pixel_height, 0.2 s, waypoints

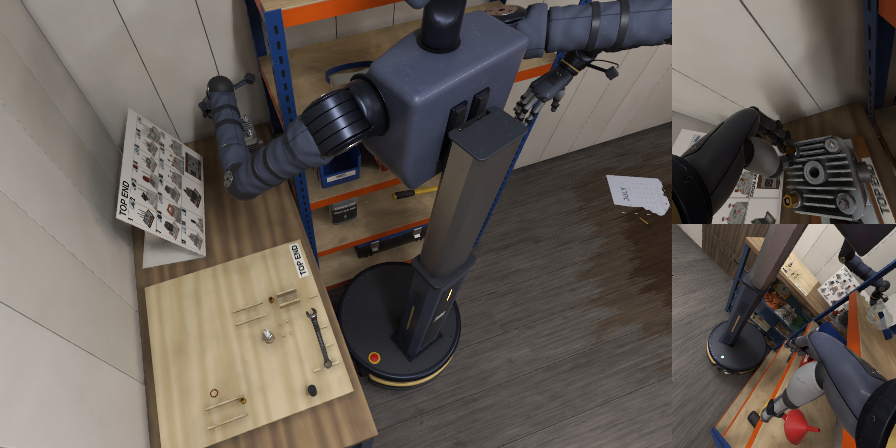R 569 893 963, 0 100 0, -88 0 -47, 96, tips 15 -12 123, 21 106 124, 4 106 125, -13 107 122, -28 104 102. L -397 950 1039, 0 100 -1, 63 -1 -78, 6, tips 16 -32 124, 24 -56 126, 6 -52 125, -10 -40 66, -21 -39 60. Base. Camera 1135, -3 83 55, 100 4 0

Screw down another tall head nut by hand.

R538114241500499500500t500500500i500500500m500500500 L223120185501523500494t503469486i495518492m499511492r500500497l500500497 B500500500
